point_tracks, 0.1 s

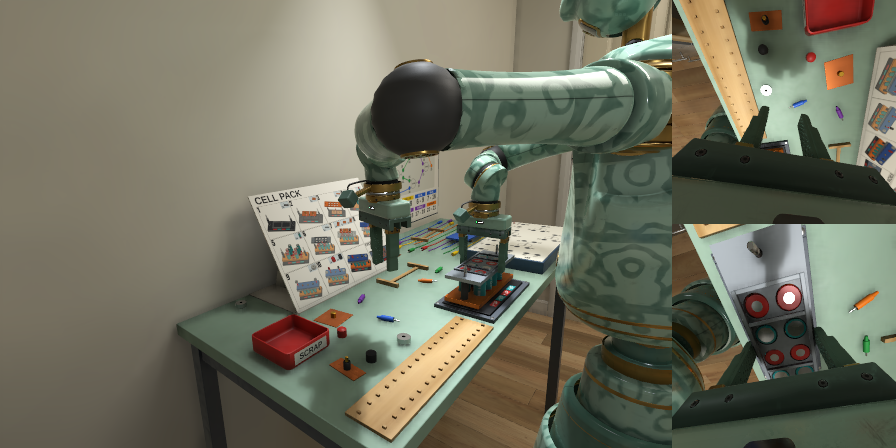R 351 95 883, 5 97 23, -74 -12 66, 80. L 94 71 708, 6 97 22, -42 -18 89, 42. Base. Camera 388, -5 -97 -22
0: (483.0, 213.7, 0.856)
1: (502.5, 266.6, 0.850)
2: (460.9, 258.7, 0.916)
10: (381.9, 198.1, 0.681)
11: (375.5, 255.6, 0.735)
12: (392.8, 264.1, 0.680)
base: (0.000, 0.000, 0.000)

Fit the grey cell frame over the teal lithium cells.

0: (483.1, 214.3, 0.856)
1: (505.5, 267.7, 0.846)
2: (458.8, 258.9, 0.920)
10: (381.8, 198.2, 0.681)
11: (375.4, 255.7, 0.735)
12: (392.7, 264.3, 0.680)
